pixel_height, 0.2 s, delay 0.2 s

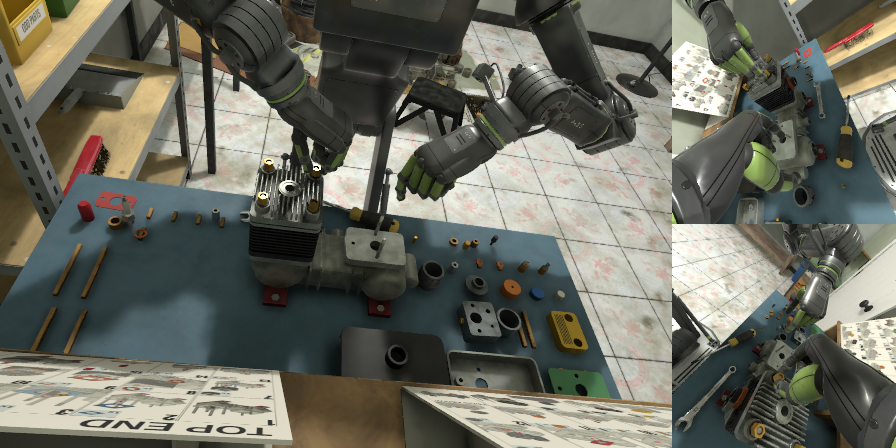R 50 435 496, -1 100 0, 100 1 2, 1, tips 14 36 124, 16 58 126, 6 44 66, -10 40 58, -21 40 53. L 233 480 519, 0 100 0, 95 0 30, 39, tips 15 -10 124, 15 -84 125, 7 -43 74, -10 -40 66, -21 -39 60. Base. Camera 662, 13 74 66, 98 -18 0

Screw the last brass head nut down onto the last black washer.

R315165226499564500499t504515495i503483494m500500497r500501498l500501498 L421191182t500501501i500500500m500500499r500500499l500500500 B500500500
